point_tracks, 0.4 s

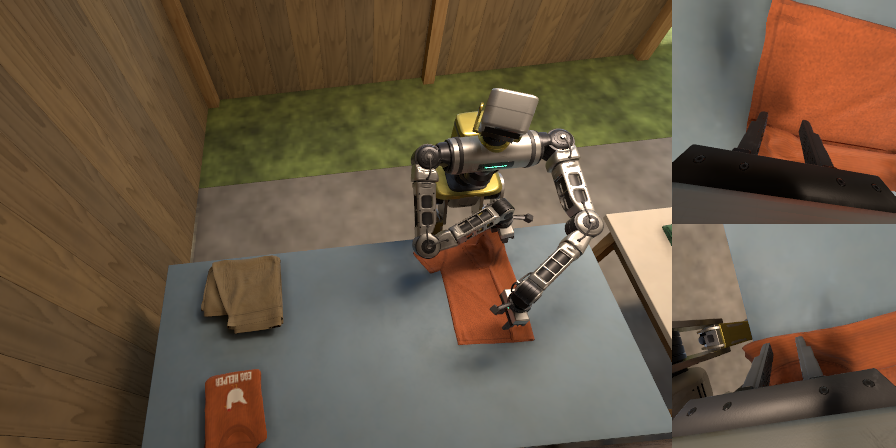R 646 46 1525, 36 46 81, 8 85 -52, 33. L 573 326 1350, -2 59 80, -8 -80 59, 45. Base. Camera 1426, -6 -52 -85
0: (501.8, 220.2, 1.428)
1: (500.2, 229.0, 1.539)
2: (504.3, 240.8, 1.511)
10: (516.0, 303.3, 1.254)
11: (499.4, 309.6, 1.370)
12: (505.6, 327.5, 1.331)
base: (0.000, 0.000, 0.000)

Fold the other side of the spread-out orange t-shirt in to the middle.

0: (497.1, 220.9, 1.411)
1: (498.4, 229.0, 1.520)
2: (502.5, 240.9, 1.492)
